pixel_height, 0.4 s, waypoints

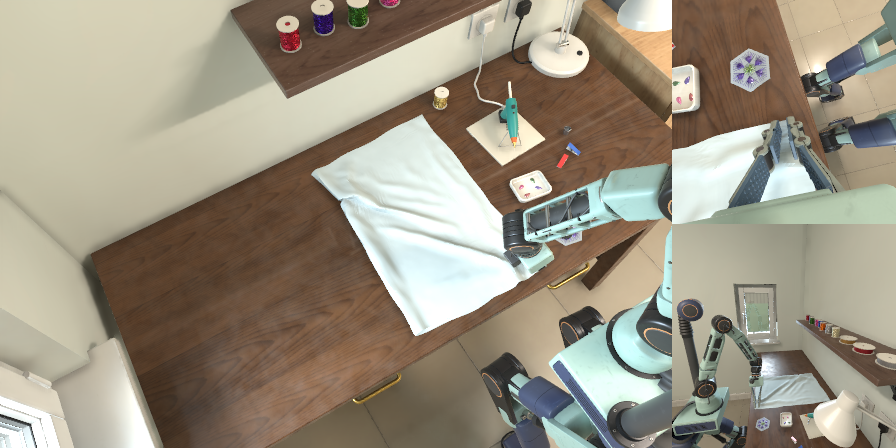R 404 1255 563, 36 91 19, 46 0 -89, 13. Camera 1285, -5 88 47, 100 5 0

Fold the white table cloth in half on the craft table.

R538250069496493506506
